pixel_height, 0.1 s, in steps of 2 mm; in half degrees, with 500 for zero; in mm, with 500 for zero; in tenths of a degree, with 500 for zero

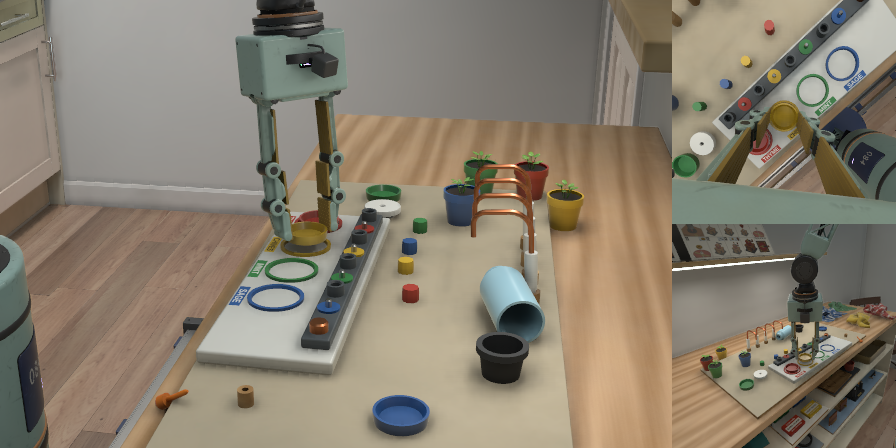R -44 479 1227, 7 99 -12, -88 0 -48, 53. Base. Camera 1412, 0 37 93, 100 1 0

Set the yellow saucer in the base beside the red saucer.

R303220463500500500495 B500500500
